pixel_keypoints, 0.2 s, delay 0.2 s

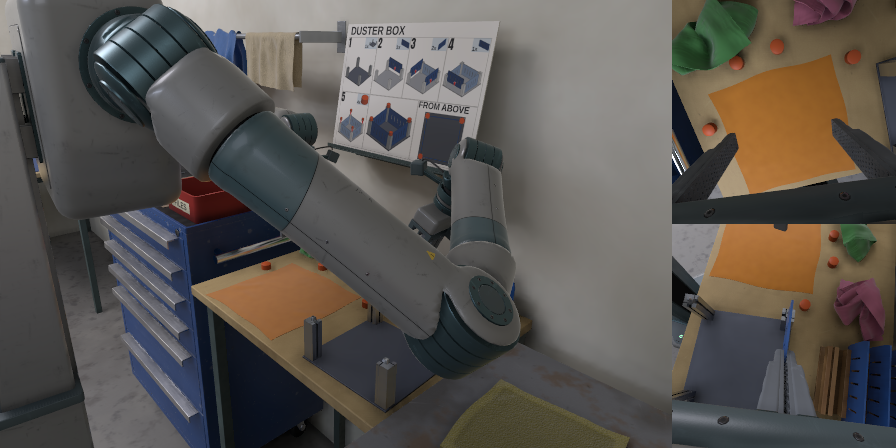R 147 92 949, -30 74 61, 72 -24 65, 2. L -84 40 1145, -1 93 36, 57 30 -77, 128. Base. Camera 1428, 1 -93 -36

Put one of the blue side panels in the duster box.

R601507504572576506577572502 L462451500480540500448509500 B500500500
